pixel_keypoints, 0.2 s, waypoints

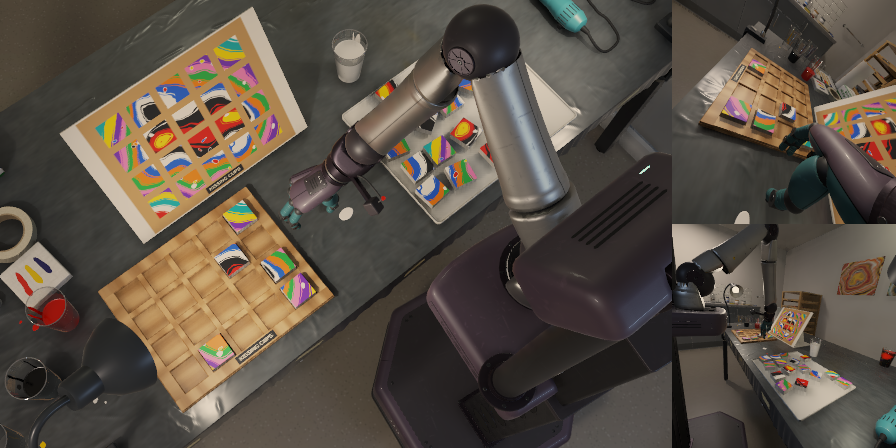R -45 -18 1466, 0 34 94, -93 35 -12, 57, tips 15 11 125, 24 83 126, 6 83 125, -10 40 66, -22 39 60. Base. Camera 1448, 0 -34 -94

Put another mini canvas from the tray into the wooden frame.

R498410513518439511478454514t500500500i500500500m500501500r500500500l500500500
